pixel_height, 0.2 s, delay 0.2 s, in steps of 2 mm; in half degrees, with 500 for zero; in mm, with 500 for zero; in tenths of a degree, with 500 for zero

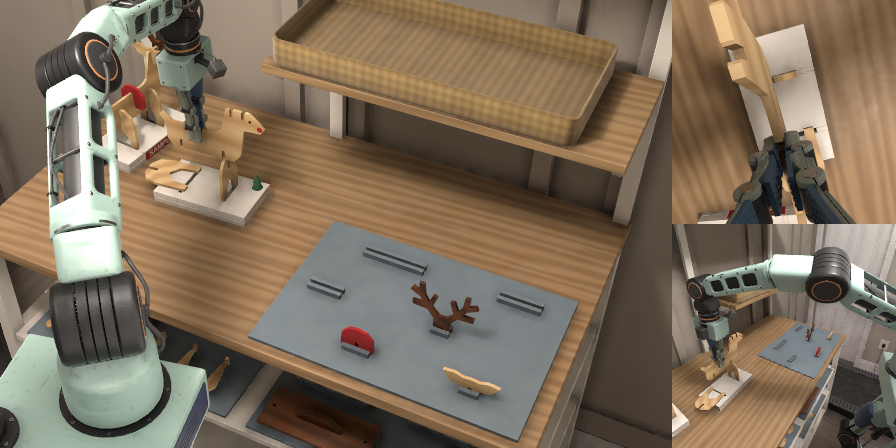R -259 1105 1506, 4 100 1, -40 2 -92, 5. Base. Camera 2085, 0 67 75, 100 0 0

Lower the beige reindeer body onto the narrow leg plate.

R196133485499500498495
